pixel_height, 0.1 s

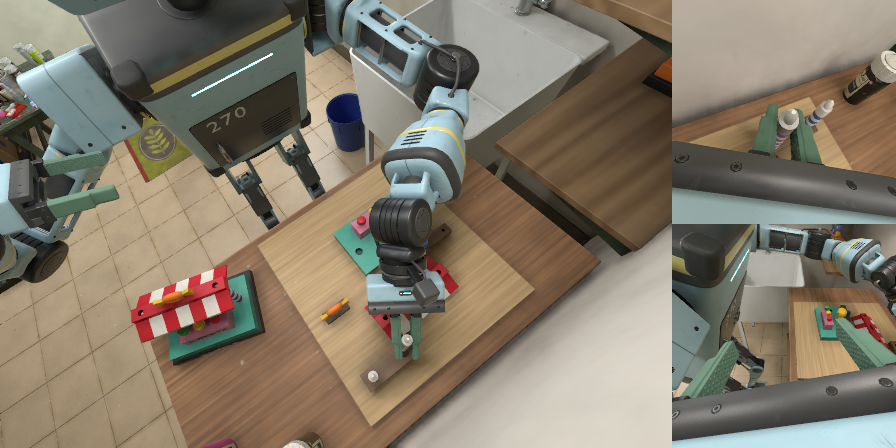R -399 331 271, 75 38 53, 64 -22 -74, 110. L 41 540 41, 0 61 -79, -100 0 -1, 15. Base. Camera 682, -12 89 45, 99 13 0

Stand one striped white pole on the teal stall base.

R100174351 L397327157500502500495
